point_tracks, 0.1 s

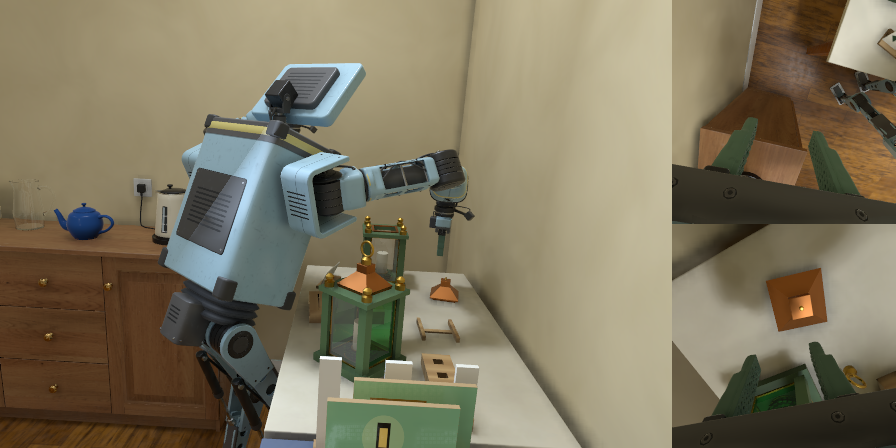R 357 89 1678, -5 97 24, -24 22 -95, 52. L -179 -251 1977, -5 97 23, 0 23 -97, 55. Base. Camera 622, 5 -97 -24
0: (443.1, 214.8, 1.649)
1: (439.8, 246.1, 1.712)
2: (439.1, 251.9, 1.644)
10: (291.5, 130.5, 1.949)
11: (289.8, 161.8, 1.941)
12: (291.4, 159.7, 2.014)
base: (0.000, 0.000, 0.000)

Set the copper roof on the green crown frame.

0: (448.5, 225.1, 1.629)
1: (445.0, 256.4, 1.692)
2: (444.3, 262.6, 1.624)
10: (291.5, 130.4, 1.949)
11: (289.8, 161.7, 1.941)
12: (291.4, 159.6, 2.014)
